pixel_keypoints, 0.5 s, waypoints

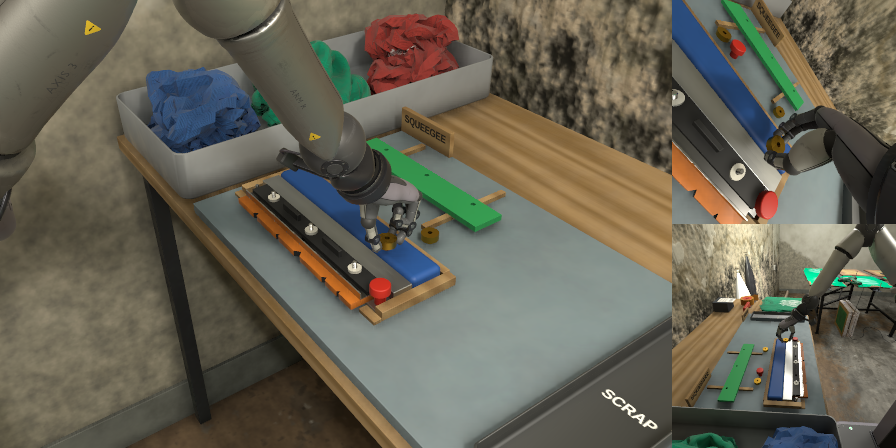R 65 19 865, 2 83 56, 76 -38 53, 20, tips 14 23 104, 20 55 105, 6 55 105, -9 36 46. Base. Camera 582, -3 -82 -57

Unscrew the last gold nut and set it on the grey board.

R616393552601513558618508538t500512497i499494498m499494498r500500500 B500500500
